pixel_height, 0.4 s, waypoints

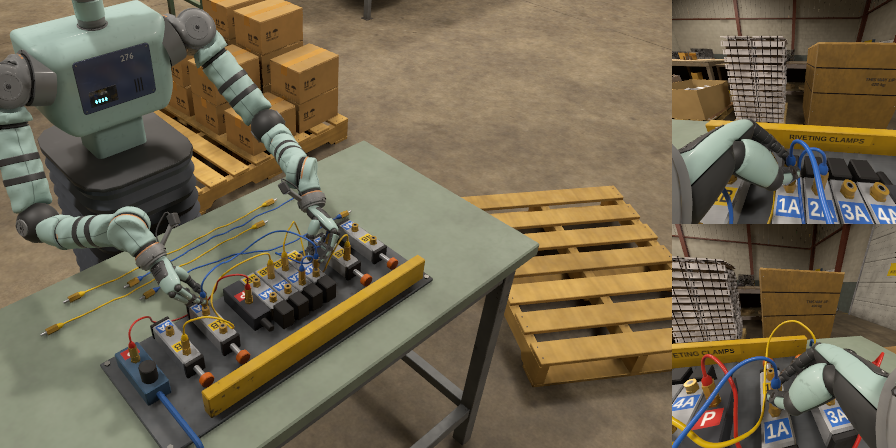R -258 938 913, 69 72 8, 16 -5 -99, 3, tips 15 28 104, 15 49 105, 6 38 52. L -25 936 1039, -27 70 -66, -92 2 40, 3, tips 13 -29 104, 13 -50 105, 5 -38 53. Base. Camera 1036, 1 63 78, 100 -2 0

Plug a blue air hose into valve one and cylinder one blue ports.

R200297096497495499497t501520492i502482492m500499501 L316257098500505500497t501481492i504519492m500500500 B500500500
